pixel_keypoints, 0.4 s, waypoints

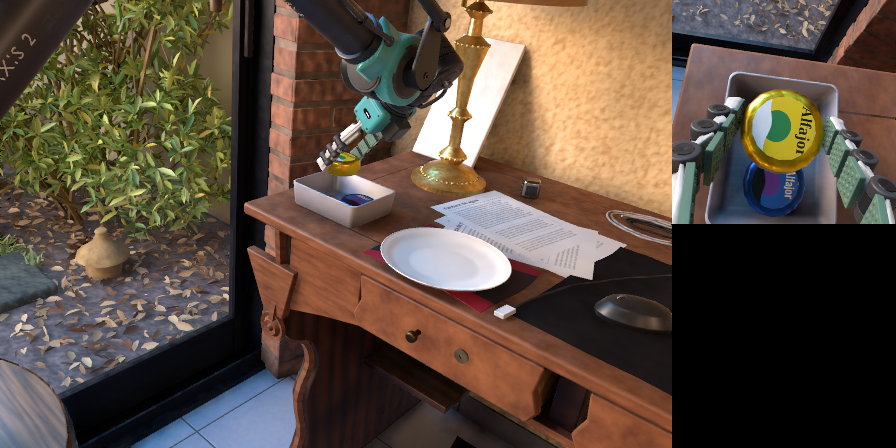R 12 -118 1073, -49 47 73, 73 -24 64, 66. Camera 450, 9 -90 -43

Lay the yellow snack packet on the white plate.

R562356436512420463551414444
